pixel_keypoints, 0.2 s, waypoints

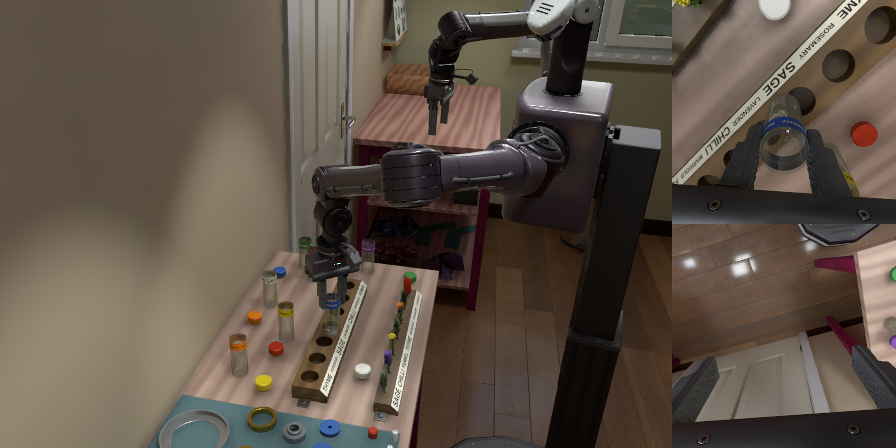R 293 -284 1805, -1 90 44, -41 40 -82, 110. L -9 170 1400, -1 89 45, -89 19 -40, 34. Base. Camera 912, 1 -90 -44

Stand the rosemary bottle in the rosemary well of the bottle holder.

R604289500 L481570457477644464486640454 B501500500
